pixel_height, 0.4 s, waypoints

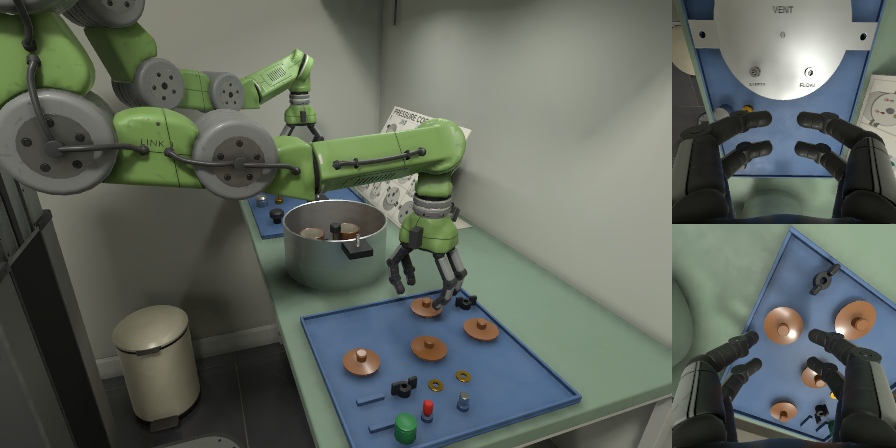R 153 404 617, 0 100 0, 76 0 -65, 55, tips 18 -35 146, 18 35 146, -18 35 146, -18 -36 146. L -108 319 1246, 0 100 0, 95 0 30, 24, tips 18 20 131, 18 -20 131, -18 -20 131, -18 20 131. Base. Camera 465, 0 41 91, 100 1 0

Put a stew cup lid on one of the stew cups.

R421299041500500500487t500507500i500493500m500493500r500507500 L301153146500500500501t500500500i500499500m500499500r500500500 B500500500
